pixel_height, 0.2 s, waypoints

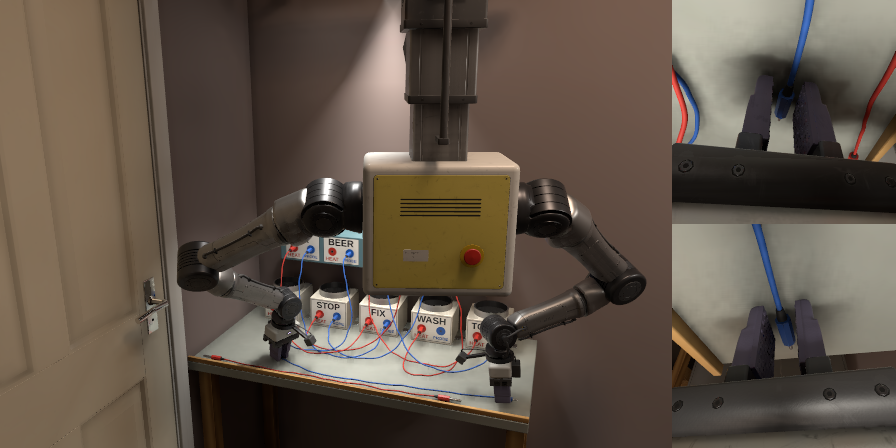R 419 822 1368, 12 99 -3, 29 0 96, 21. L -176 820 1607, -15 98 14, -68 0 -73, 21. Base. Camera 838, 0 26 97, 100 1 0

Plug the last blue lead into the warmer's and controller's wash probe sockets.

R501394015500500500479 L278353017500500500479 B500500500
